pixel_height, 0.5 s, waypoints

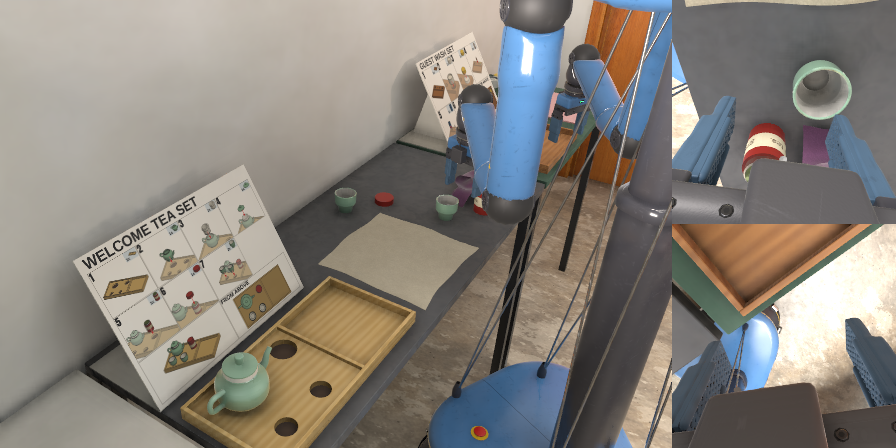R 669 742 1666, 0 100 4, 86 -2 51, 94. L 322 753 1372, -1 100 1, -66 -1 75, 74. Base. Camera 863, 0 54 84, 100 -1 0

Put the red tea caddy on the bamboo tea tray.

R565132121500500500500 L490171113502500499500 B500500500
